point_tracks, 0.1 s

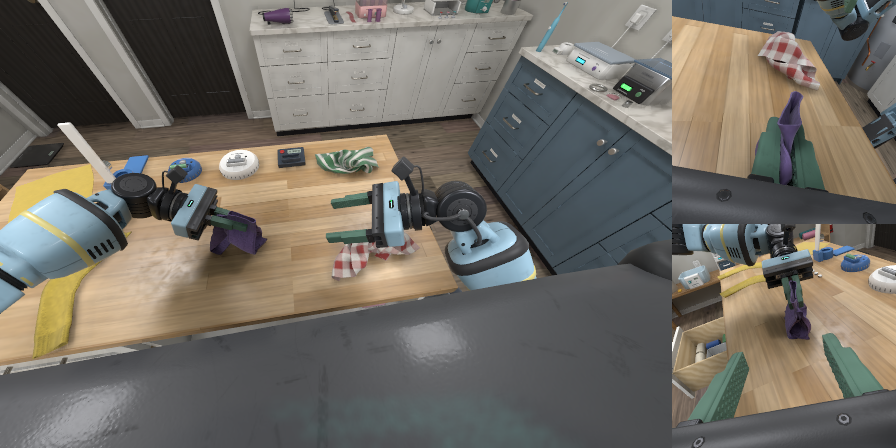R 0 -8 448, -95 11 31, 10 -81 58, 70. L -211 -1 534, 93 27 24, -8 81 -59, 8. Base. Head -10 55. Camera 1380, 0 -58 -82
0: (400.1, 211.0, 0.411)
1: (332.4, 238.8, 0.422)
2: (337.1, 200.8, 0.474)
10: (184.1, 207.4, 0.505)
11: (239.9, 227.6, 0.526)
12: (243.7, 217.6, 0.542)
base: (0.000, 0.000, 0.000)
head: (-0.172, 0.958)

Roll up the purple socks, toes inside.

0: (400.2, 211.0, 0.411)
1: (332.4, 238.8, 0.422)
2: (337.2, 200.8, 0.474)
10: (189.3, 206.7, 0.519)
11: (243.4, 226.9, 0.543)
12: (246.8, 217.9, 0.559)
